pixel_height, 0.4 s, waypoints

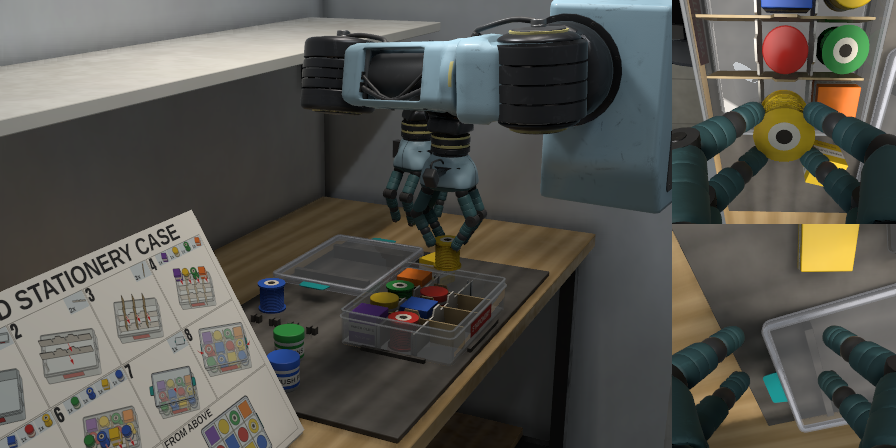R 139 470 1572, 0 100 0, -70 0 -71, 52, tips 19 -34 131, 19 34 131, -19 34 131, -19 -34 131. L 170 452 1374, 0 100 -1, -89 0 47, 25, tips 19 21 131, 19 -21 131, -19 -19 131, -19 20 131. Base. Camera 580, 0 30 95, 100 1 0

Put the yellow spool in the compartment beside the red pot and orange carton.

R416211110500500500501t500500500i500500500m500500500r500500500 L448244113504501499485t500494498i500510497m500510497r500491497 B500500500
